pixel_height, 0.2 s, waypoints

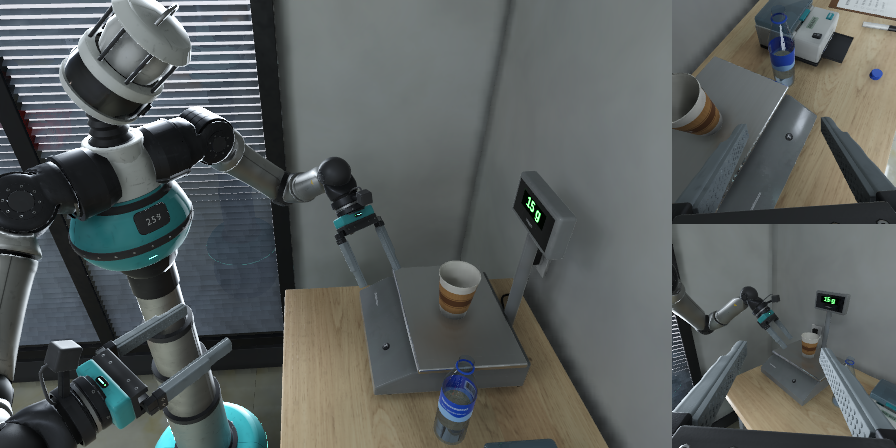R -182 463 409, 62 7 78, 78 5 -62, 80. L 86 640 719, 40 72 -56, -81 0 -58, 80. Camera 891, 0 58 81, 100 0 0

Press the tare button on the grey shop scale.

R198329428 L368287198509500506500
